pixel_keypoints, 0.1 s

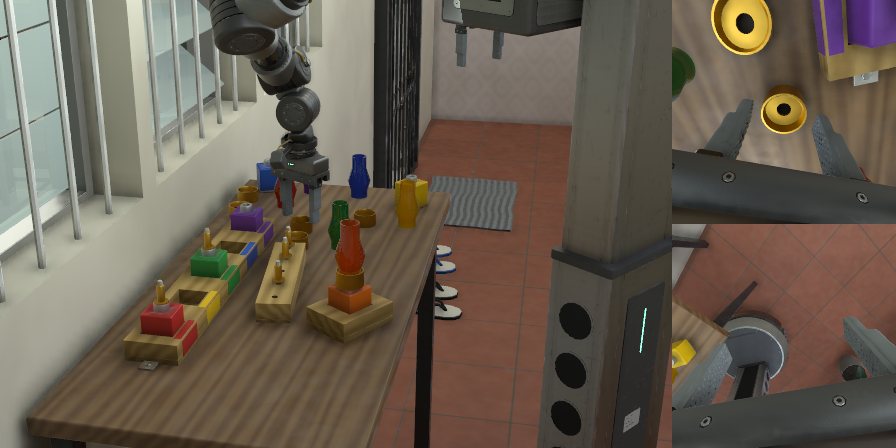R 324 -377 2173, 1 93 37, 76 -25 61, 110. L -69 -21 1879, 1 93 37, -78 -23 59, 59. Base. Camera 1511, -1 -93 -37

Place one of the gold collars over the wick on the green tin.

R644170500 L463406503449487503480500503 B500500500
